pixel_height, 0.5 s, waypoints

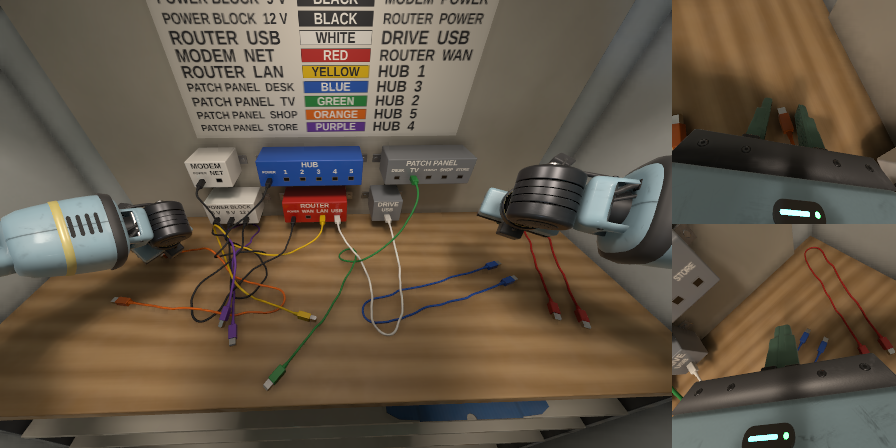R 351 317 389, 39 68 62, 84 1 -54, 0. L -450 446 429, -60 71 36, 50 -2 87, 34. Base. Head 0 40. Camera 480, 0 64 76, 100 0 0

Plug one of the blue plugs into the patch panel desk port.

R490256064496573503500 L149216162501518501501 B500500500
